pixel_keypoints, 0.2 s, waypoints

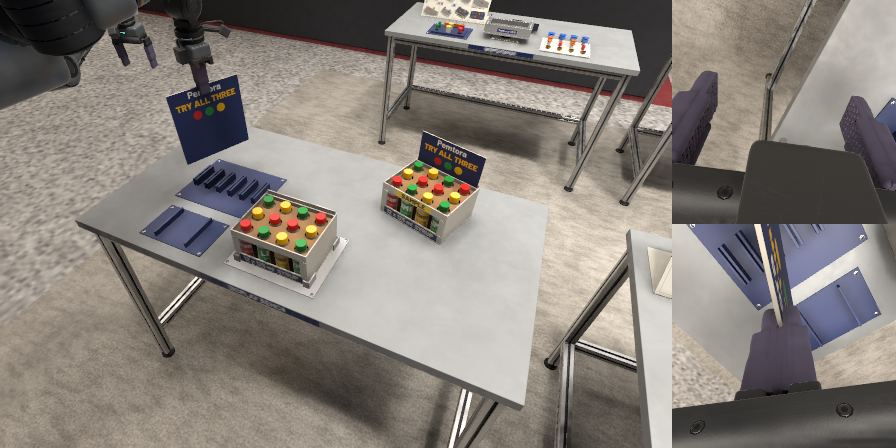R -356 -364 1078, 1 73 69, 66 52 -55, 2. L -668 -550 1368, 2 69 73, 98 12 -15, 94. Base. Camera 826, 1 -73 -68

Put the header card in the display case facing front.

R368234481378302481379305484 L290203500 B500500500
